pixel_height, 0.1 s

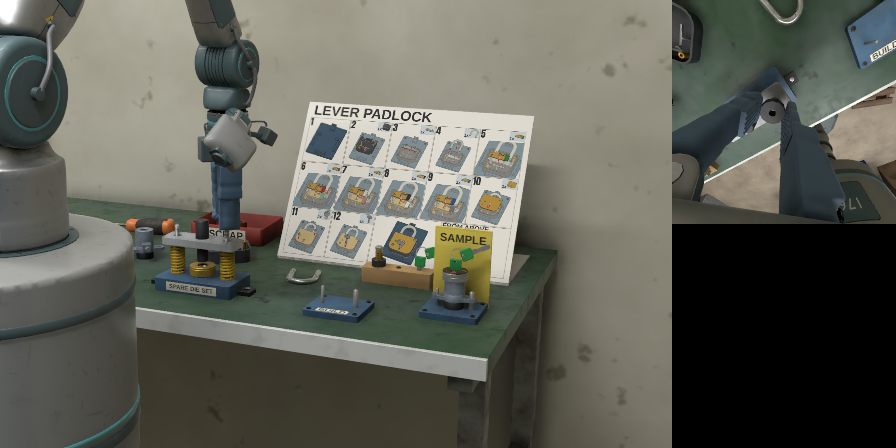R -164 398 1571, 0 100 0, 32 0 -95, 28. Base. Camera 518, 0 25 97, 100 -1 0

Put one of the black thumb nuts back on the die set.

R226223116500516499492
